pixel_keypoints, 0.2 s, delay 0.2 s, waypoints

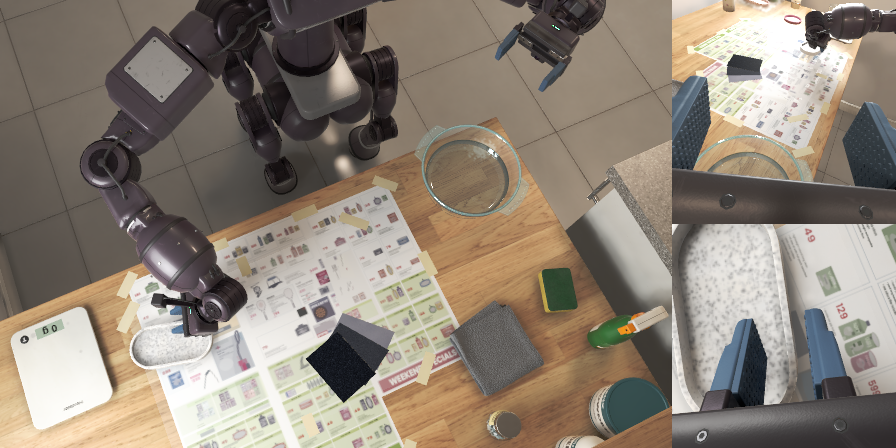R -334 209 1323, -67 35 66, -17 -93 31, 30. L 359 -301 1168, -68 71 -19, -73 -64 24, 94. Camera 1361, 2 -33 -94

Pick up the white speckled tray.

R376622505347650509345637501 L724202500
